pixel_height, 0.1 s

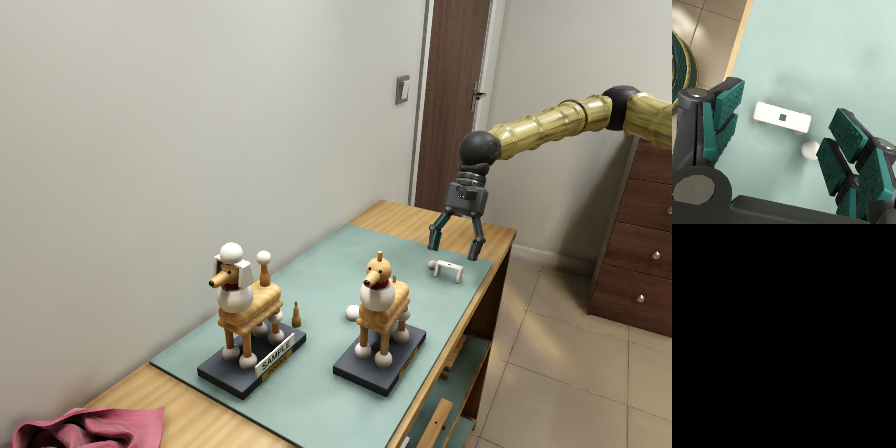R 271 468 890, -23 89 -39, -85 0 52, 77. Camera 549, 1 42 91, 100 -2 0

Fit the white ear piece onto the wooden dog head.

R452250078500500500500
